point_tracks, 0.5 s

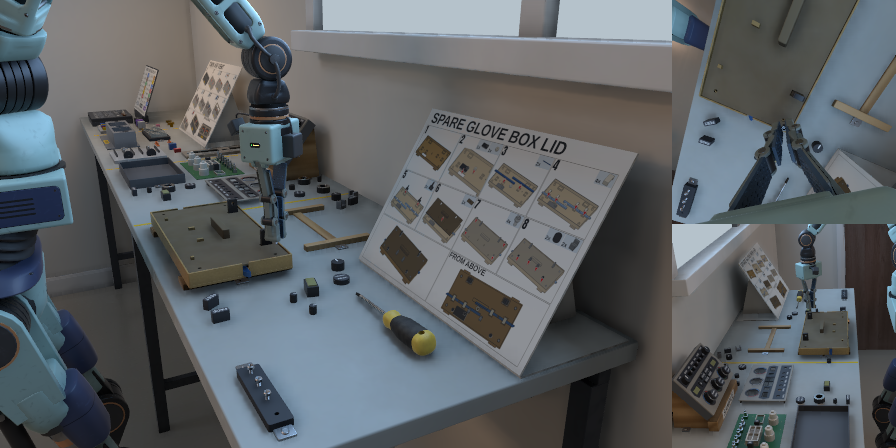R -104 7 1009, 2 95 32, 41 -30 86, 8. Base. Camera 422, -1 -94 -33
0: (270.6, 158.2, 0.970)
1: (270.2, 229.7, 0.997)
2: (278.3, 224.7, 1.021)
base: (0.000, 0.000, 0.000)

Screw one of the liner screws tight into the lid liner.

0: (270.8, 163.3, 0.973)
1: (271.6, 233.7, 1.004)
2: (277.6, 230.0, 1.021)
